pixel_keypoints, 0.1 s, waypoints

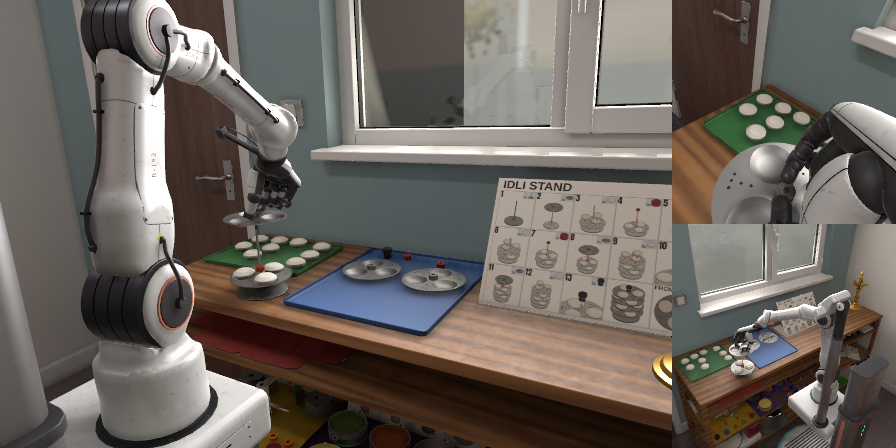R -203 -16 1277, -32 89 32, 22 -26 94, 5, tips 24 47 154, 26 84 157, 9 64 89, -14 61 79, -31 59 72. Base. Camera 1312, -6 -97 -25

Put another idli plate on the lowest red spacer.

R431425500417493503419490497t502514494i502486492m500500500r500500500l501499501 B500500500
